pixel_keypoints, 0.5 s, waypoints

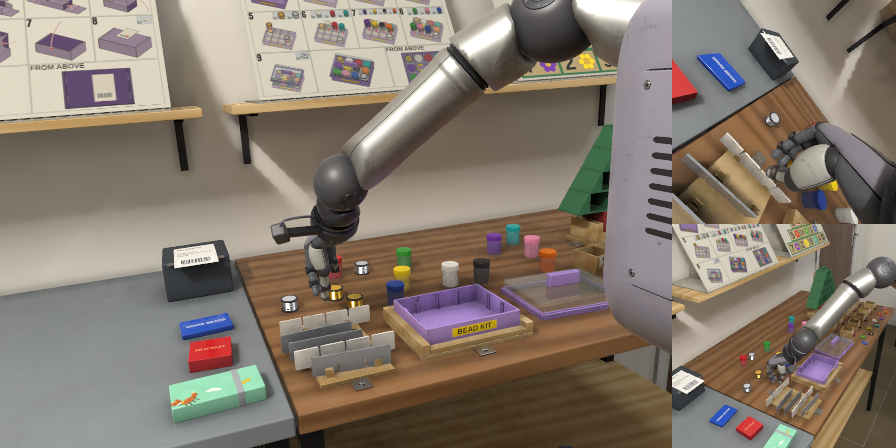R -21 99 782, 8 96 25, -29 -22 93, 8, tips 13 29 105, 20 50 105, 5 50 105, -9 34 56. Base. Camera 367, -7 -96 -26

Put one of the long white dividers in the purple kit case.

R477491504486611504482602504t500500500i500500500m500500500r501500500
